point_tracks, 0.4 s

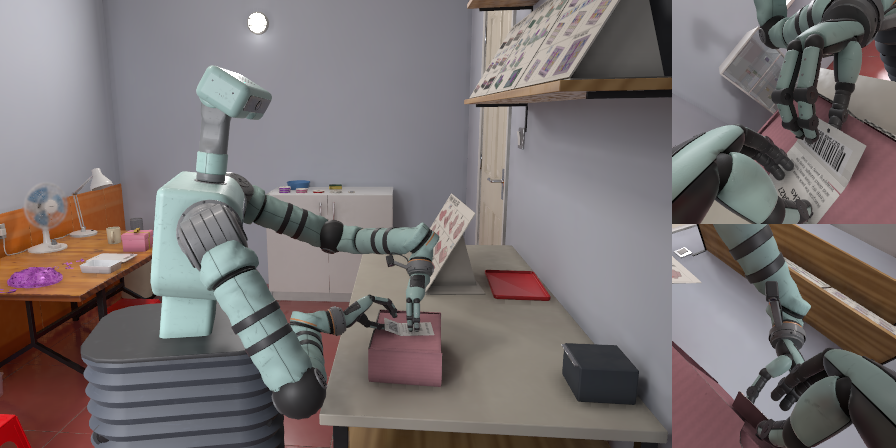R 123 221 1252, 85 43 30, 47 -88 -6, 21, tips 13 19 105, 18 54 105, 4 53 105. L 182 234 1254, 2 98 20, 18 -20 96, 32, tips 13 -17 104, 18 -61 105, 3 -61 105. Base. Camera 573, -2 -98 -20
0: (344.4, 297.3, 1.216)
1: (383.3, 325.1, 1.253)
2: (391.8, 309.7, 1.251)
3: (0.013, 0.019, 0.105)
4: (0.018, 0.054, 0.105)
5: (0.004, 0.053, 0.105)
10: (412.8, 273.4, 1.230)
11: (412.9, 318.4, 1.279)
12: (411.9, 326.7, 1.229)
13: (0.013, -0.017, 0.104)
14: (0.018, -0.061, 0.105)
15: (0.003, -0.061, 0.105)
base: (0.000, 0.000, 0.000)

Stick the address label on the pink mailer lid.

0: (324.4, 292.8, 1.223)
1: (363.7, 320.7, 1.260)
2: (372.1, 305.3, 1.257)
3: (0.012, 0.020, 0.105)
5: (0.003, 0.053, 0.105)
10: (413.0, 275.0, 1.231)
11: (413.0, 319.9, 1.280)
12: (412.0, 328.4, 1.229)
13: (0.012, -0.017, 0.105)
15: (0.003, -0.062, 0.105)
